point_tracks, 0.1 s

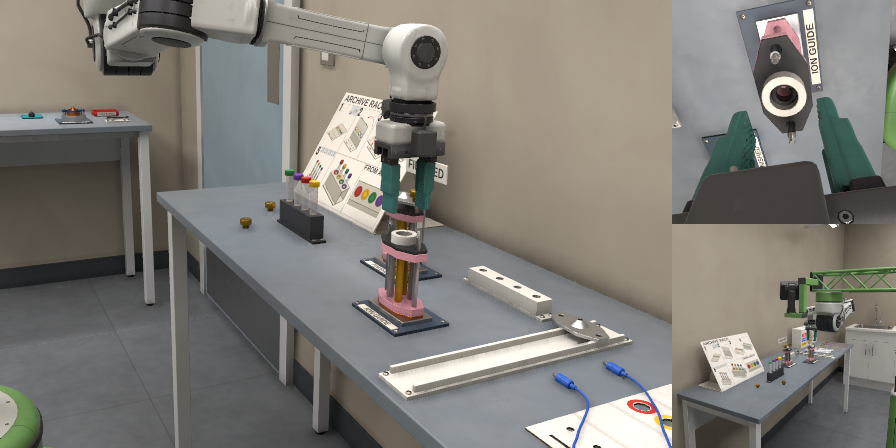R 107 -33 1078, -3 96 28, -88 10 -46, 48. Base. Camera 1277, 3 -96 -27
0: (410.2, 122.2, 1.045)
1: (424.0, 199.2, 1.094)
2: (386.2, 203.2, 1.063)
base: (0.000, 0.000, 0.000)

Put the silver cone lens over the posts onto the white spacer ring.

0: (410.1, 118.5, 1.044)
1: (423.8, 195.8, 1.093)
2: (385.9, 199.6, 1.062)
